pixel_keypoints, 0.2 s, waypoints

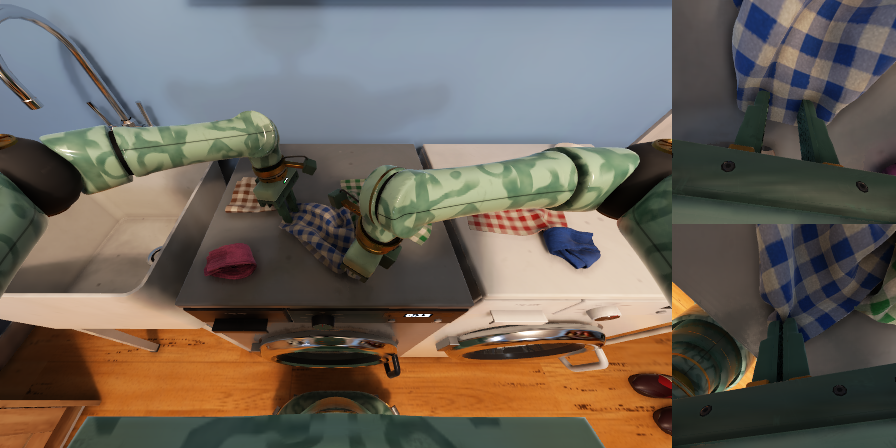R 41 84 444, -16 54 83, 51 -67 54, 2. L -116 -28 572, 16 65 74, -30 75 -60, 28. Base. Head 0 52. Camera 1297, 0 -62 -78

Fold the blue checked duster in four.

R538517501518566504521557497 L437426502451491506457475497 B500500500 E501500
